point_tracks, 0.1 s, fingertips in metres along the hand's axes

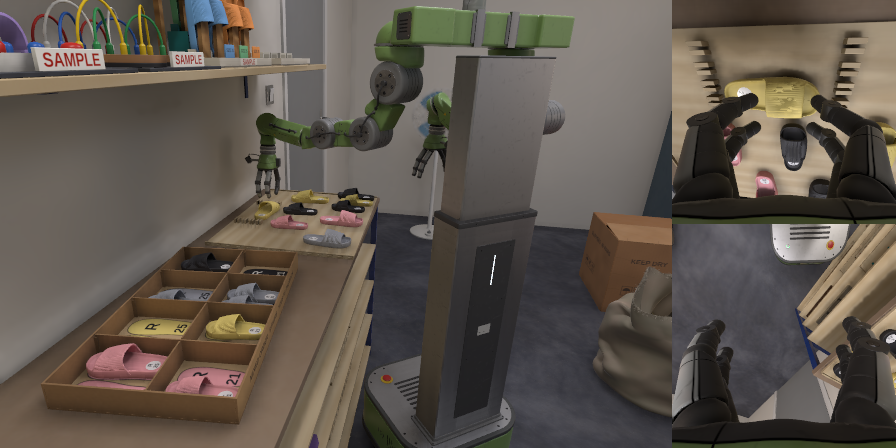R 379 -203 1699, -1 93 36, -92 13 -38, 126, tips 18 -74 147, 18 74 147, -18 74 147, -18 -74 147. L -262 -121 1678, -3 97 26, 23 -24 94, 58, tips 19 37 146, 18 -37 146, -18 -36 146, -18 37 146. Base. Camera 575, 1 -93 -36
0: (434.9, 140.3, 1.656)
1: (447.4, 169.5, 1.726)
2: (416.2, 172.8, 1.671)
3 thumb: (0.018, -0.074, 0.147)
4 index: (0.018, 0.074, 0.147)
5 middle: (-0.018, 0.074, 0.147)
6 ring: (-0.018, -0.074, 0.147)
10: (267.0, 160.4, 1.647)
11: (270.9, 189.9, 1.715)
12: (263.3, 193.4, 1.642)
13 thumb: (0.019, 0.037, 0.146)
14 index: (0.018, -0.037, 0.146)
15 middle: (-0.018, -0.036, 0.146)
16 ring: (-0.018, 0.037, 0.146)
base: (0.000, 0.000, 0.000)

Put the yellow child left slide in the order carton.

0: (434.7, 140.3, 1.657)
1: (447.2, 169.5, 1.727)
2: (416.1, 172.8, 1.672)
10: (267.1, 162.8, 1.650)
11: (271.2, 192.1, 1.719)
12: (263.3, 195.8, 1.643)
13 thumb: (0.019, 0.038, 0.146)
14 index: (0.018, -0.038, 0.147)
15 middle: (-0.018, -0.038, 0.146)
16 ring: (-0.018, 0.039, 0.146)
